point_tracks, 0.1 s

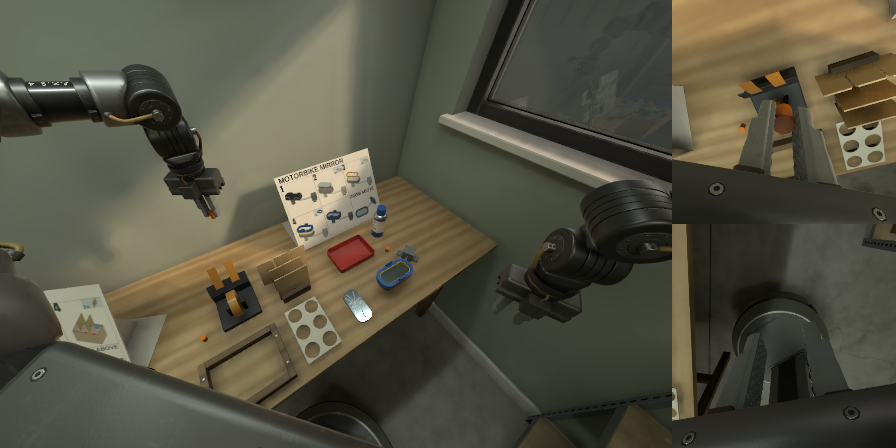R 372 193 491, 0 70 71, 83 40 -39, 31. L -334 -33 608, 0 70 71, 100 -1 1, 15. Base. Camera 727, 0 -70 -71
0: (542.9, 284.2, 0.405)
1: (493.8, 306.0, 0.501)
2: (520.3, 318.9, 0.481)
10: (190.2, 172.1, 0.523)
11: (217.1, 210.5, 0.609)
12: (203.8, 210.6, 0.608)
base: (0.000, 0.000, 0.000)

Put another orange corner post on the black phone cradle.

0: (542.5, 284.0, 0.405)
1: (493.6, 305.8, 0.501)
2: (520.0, 318.7, 0.481)
10: (189.9, 172.1, 0.523)
11: (214.1, 210.5, 0.609)
12: (206.5, 210.6, 0.609)
base: (0.000, 0.000, 0.039)
